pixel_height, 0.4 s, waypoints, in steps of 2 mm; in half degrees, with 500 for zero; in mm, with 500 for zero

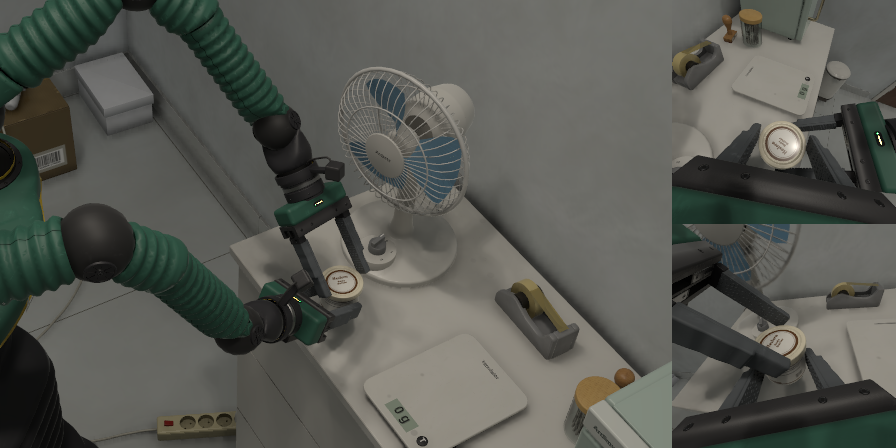R 98 1363 1174, 57 48 67, 76 -1 -64, 61. L 104 1319 1180, 44 75 -49, -75 0 -67, 71. Camera 2271, 5 71 70, 100 -7 0

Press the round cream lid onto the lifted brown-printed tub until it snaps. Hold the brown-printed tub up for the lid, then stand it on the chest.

R336296456501500499490 L341277476501500500490
